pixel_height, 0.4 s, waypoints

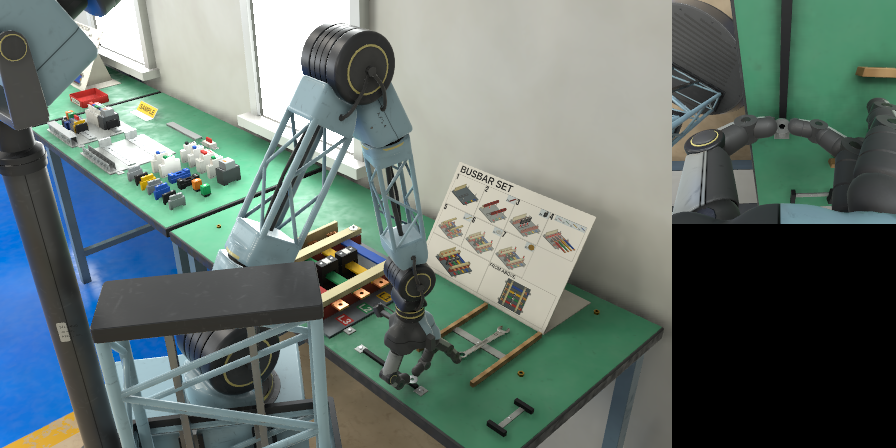R 124 1046 1156, 3 100 3, 77 -5 64, 12, tips 0 -21 157, 30 112 167, 0 15 160, -30 112 167. Base. Camera 1066, -2 49 87, 100 4 0

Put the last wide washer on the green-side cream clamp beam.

R395355051499522501496t500501500i500499501m500498499r500498501 B500500500
